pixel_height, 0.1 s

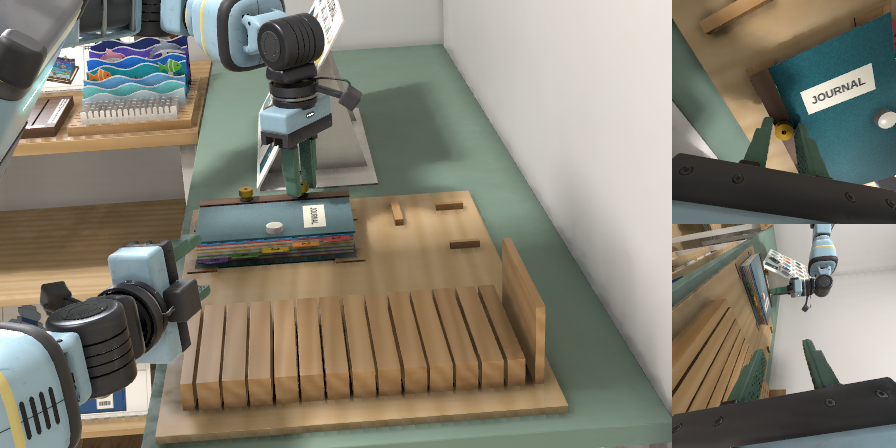R -176 484 1065, 31 8 95, -9 -99 11, 45. L -80 563 1513, 0 100 0, -55 0 -84, 28. Base. Camera 628, -2 38 92, 100 5 0

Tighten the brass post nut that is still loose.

L300183066500464500500 B500500500
